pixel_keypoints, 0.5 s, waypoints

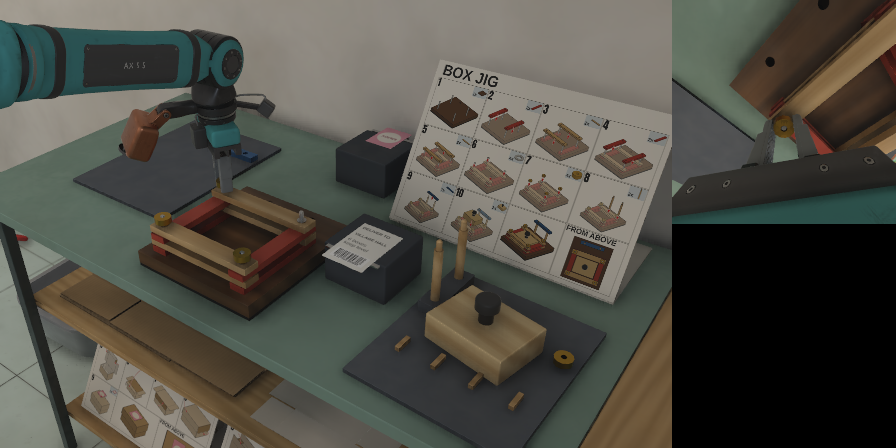R -198 -76 1296, 1 84 54, 38 50 -78, 25. Base. Camera 730, -1 -84 -54

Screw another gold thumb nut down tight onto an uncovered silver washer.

R381341501391431493384438509 B500500500
